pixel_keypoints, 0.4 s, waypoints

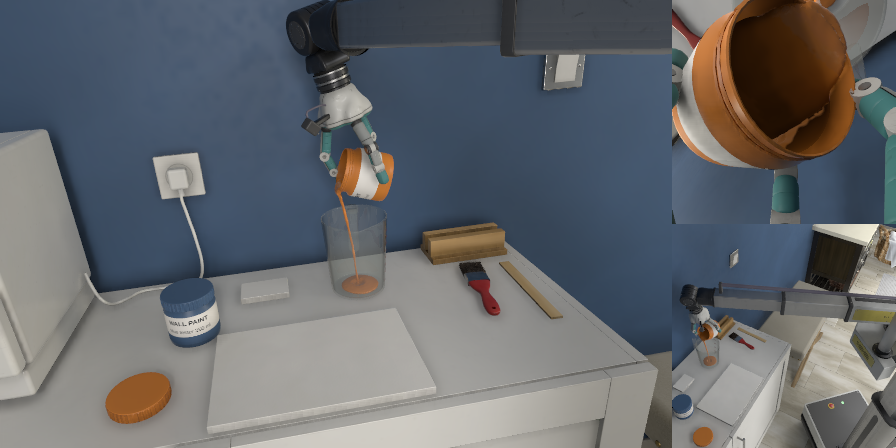R 48 -99 856, 33 86 39, -38 -26 89, 78, tips 0 -72 149, 33 22 150, -24 16 153. Camera 461, -8 -92 -38

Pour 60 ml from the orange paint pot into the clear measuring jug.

R500319499535418506516409491t500517503i492490498m506488497
